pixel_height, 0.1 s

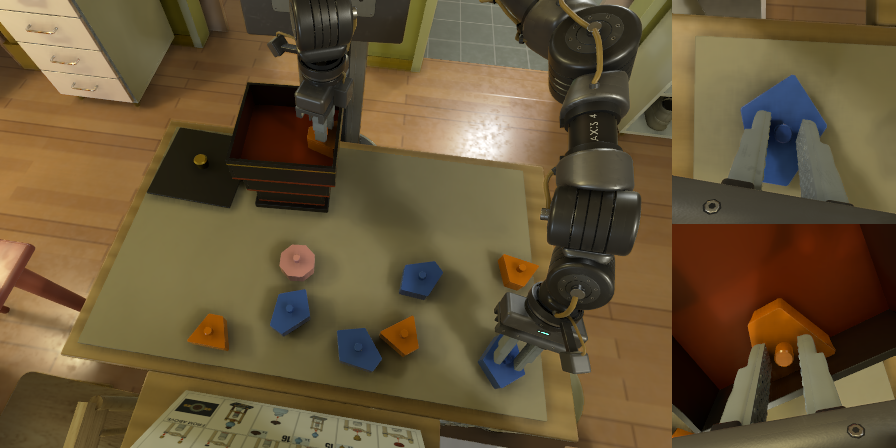R -16 512 461, 0 100 0, 36 0 93, 22. L 291 639 86, -13 91 -39, -94 0 33, 22. Base. Camera 696, 1 89 46, 100 -1 0

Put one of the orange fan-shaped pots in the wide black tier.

R323127183500500500505 L509357057500500500487 B500500500
